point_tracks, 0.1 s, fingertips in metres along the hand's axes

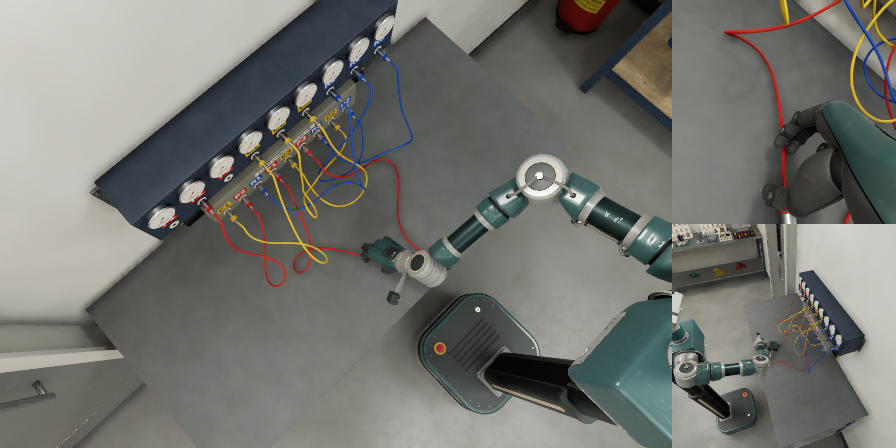R 112 111 1297, -6 30 95, -78 -62 14, 40, tips 15 19 125, 24 74 125, 6 75 126, -10 40 66, -21 39 60. Base. Camera 1322, 0 -22 -97
0: (382.2, 252.5, 1.183)
1: (383.9, 269.6, 1.293)
2: (366.8, 256.0, 1.301)
3 thumb: (0.015, 0.019, 0.125)
4 index: (0.024, 0.074, 0.125)
5 middle: (0.006, 0.075, 0.126)
6 ring: (-0.010, 0.040, 0.066)
7 little: (-0.021, 0.039, 0.060)
base: (0.000, 0.000, 0.000)

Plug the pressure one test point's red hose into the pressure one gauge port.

0: (383.9, 246.4, 1.157)
1: (385.5, 264.4, 1.267)
2: (368.2, 250.7, 1.276)
5 middle: (0.006, 0.074, 0.126)
